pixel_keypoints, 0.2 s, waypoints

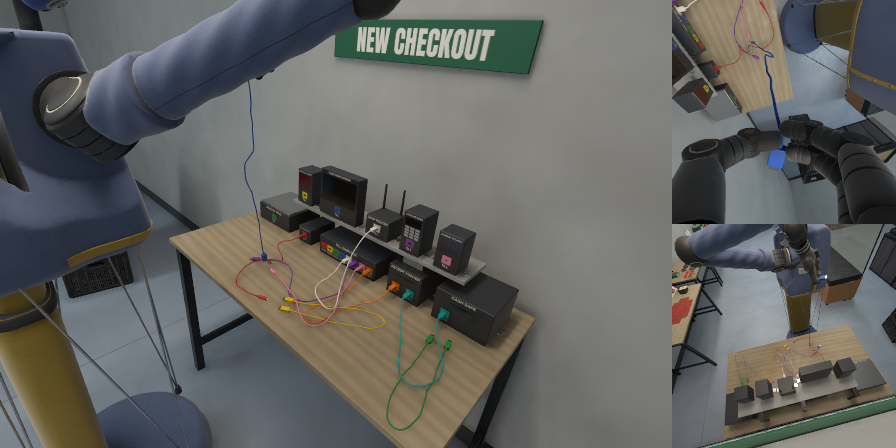R -270 -435 1037, -44 65 62, -83 -3 -55, 0, tips 0 -14 159, 15 4 159, -15 13 161. Base. Camera 787, 6 -89 -45

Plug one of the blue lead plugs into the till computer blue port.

R420209492412272495402267491t500505497i500498498m500494498 B500500500
